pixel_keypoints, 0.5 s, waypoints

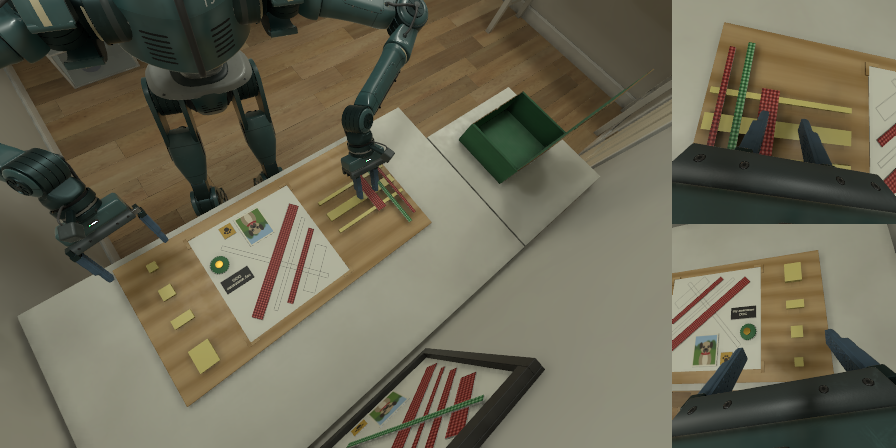R -408 64 609, 30 69 66, -70 63 -34, 110. L 90 -95 851, 18 75 64, -83 47 -31, 42. Base. Camera 802, 15 -35 -93

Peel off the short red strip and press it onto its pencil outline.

R251482502 L530389518527452519544436519 B500500500
